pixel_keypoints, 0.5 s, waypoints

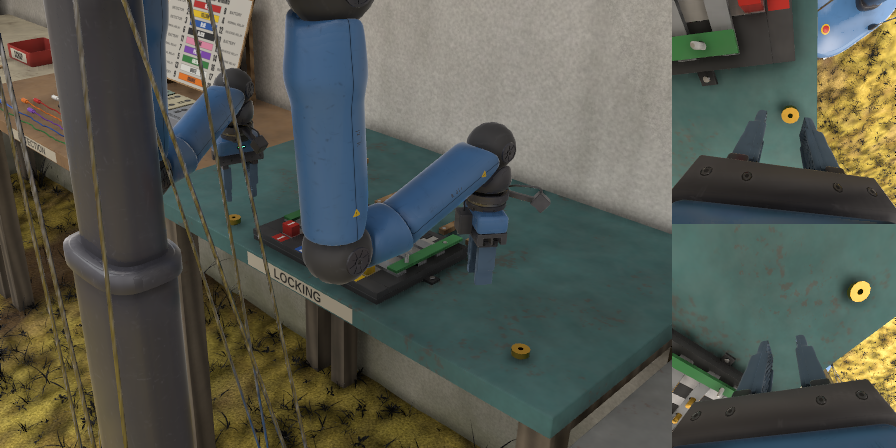R 241 79 1370, 0 90 44, 12 44 -89, 32. L -199 -67 1692, 0 89 45, -89 20 -40, 44. Base. Camera 769, 0 -90 -44

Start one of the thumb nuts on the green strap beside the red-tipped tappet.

R647472500 L394385510385472505410458514 B500500500
